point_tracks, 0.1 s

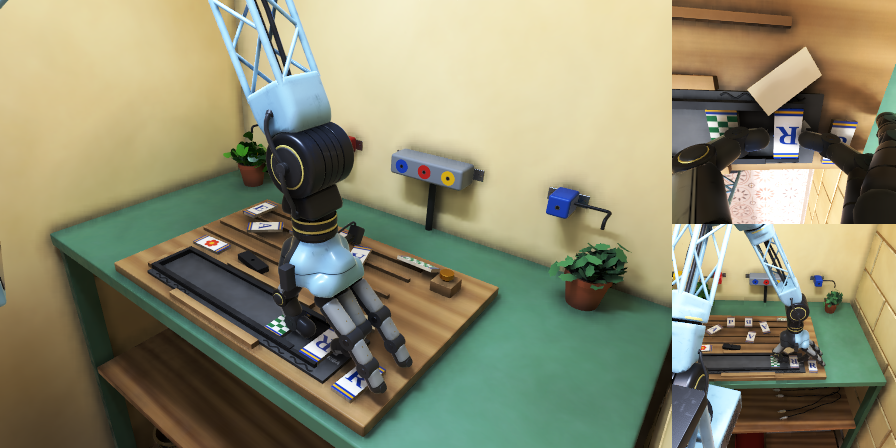R -19 172 721, 4 91 41, 76 24 -60, 35, tips 0 -30 158, 30 119 161, 0 28 161, -30 119 161. Camera 1330, 1 -89 -45
0: (317.0, 268.9, 0.672)
1: (308.3, 333.3, 0.738)
2: (336.2, 347.5, 0.705)
3: (0.000, -0.030, 0.158)
4: (0.030, 0.119, 0.161)
5: (0.000, 0.028, 0.161)
6: (-0.030, 0.119, 0.161)

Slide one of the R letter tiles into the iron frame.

0: (303.6, 263.3, 0.686)
1: (295.9, 326.8, 0.752)
2: (323.5, 340.8, 0.719)
4: (0.030, 0.123, 0.159)
5: (0.000, 0.029, 0.161)
6: (-0.030, 0.122, 0.159)
